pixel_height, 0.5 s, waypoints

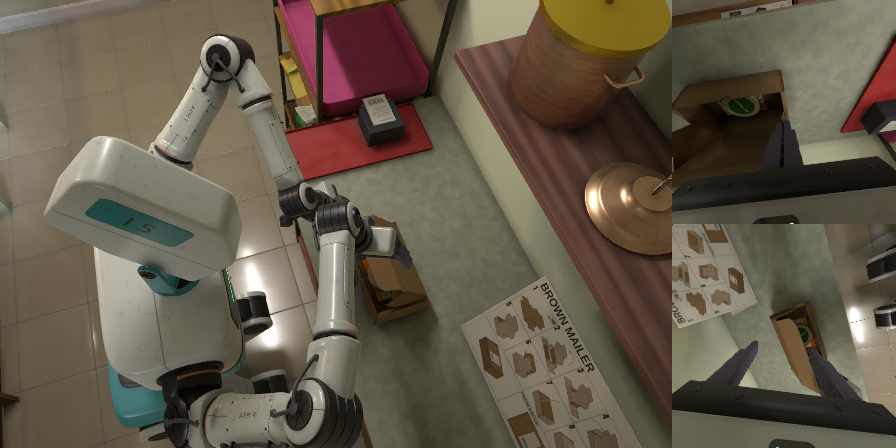R 119 957 404, 39 91 13, -91 35 22, 94. L 90 1081 548, 57 80 19, -31 -1 95, 1. Base. Camera 1215, 2 89 45, 100 -2 0

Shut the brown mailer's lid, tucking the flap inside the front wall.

R386260240500500500500 L362224133500500500499
